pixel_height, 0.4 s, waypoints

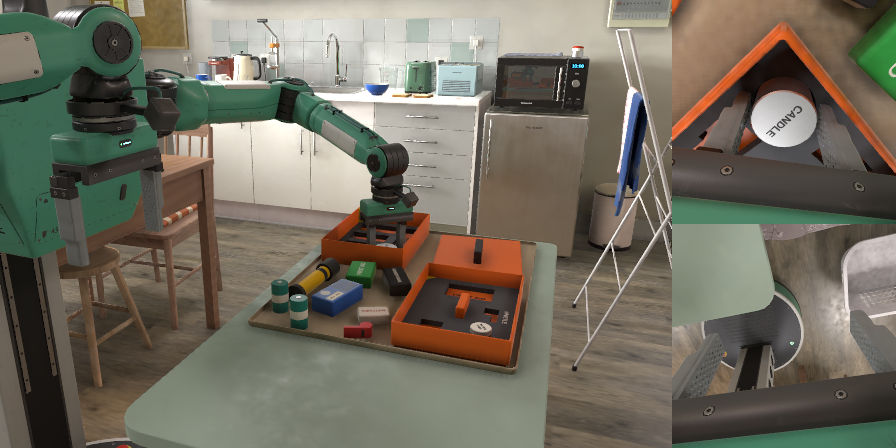R -244 219 627, 0 100 0, -38 0 -93, 110. L 112 476 1258, 0 100 0, -95 0 -30, 56. Base. Camera 510, 0 31 95, 100 0 0

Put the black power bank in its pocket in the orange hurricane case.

R118235291500500500500 L385240057500500501500 B500499500
